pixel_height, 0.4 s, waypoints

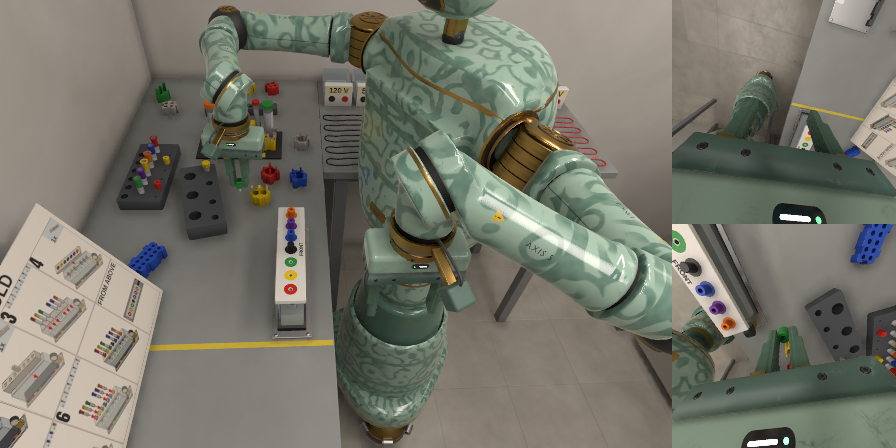R -170 609 710, 0 100 0, -100 0 5, 15. L 110 477 326, 1 100 0, -100 1 -7, 68. Base. Camera 805, 4 72 70, 100 -5 0

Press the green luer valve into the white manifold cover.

R277220199500490499486 L401303328 B500500500
